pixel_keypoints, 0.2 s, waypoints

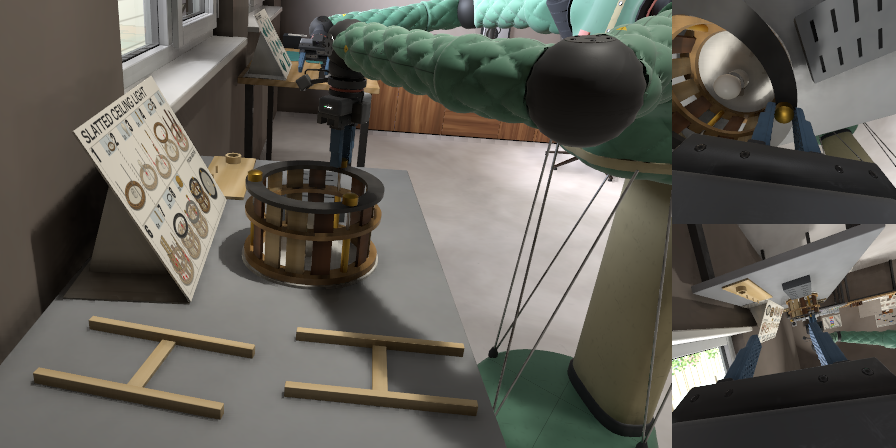R -64 -452 1704, -12 75 -65, 99 10 -6, 66. L 10 -124 1112, -7 91 40, 55 -30 78, 25. Camera 1259, 8 -91 -41

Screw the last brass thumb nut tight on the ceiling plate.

R482234500 L509306500508400490501402510
